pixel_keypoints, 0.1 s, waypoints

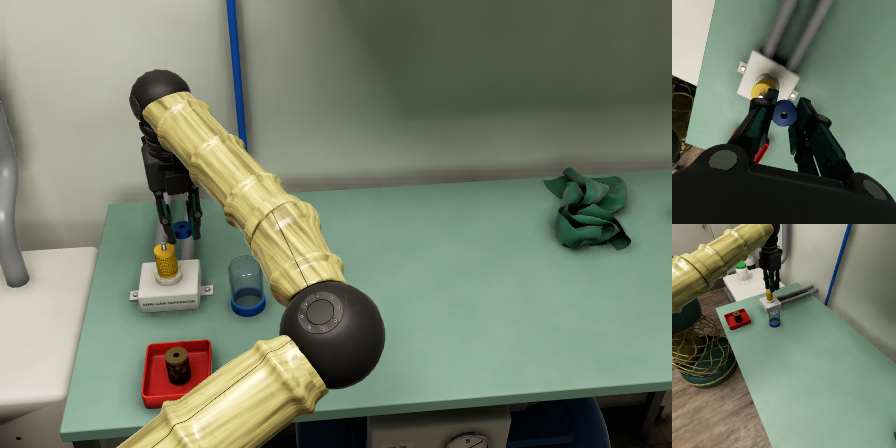R -253 0 1269, 1 79 62, 95 -19 24, 26. Camera 1824, 0 -79 -61

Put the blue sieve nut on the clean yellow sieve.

R318425485322519487335514484
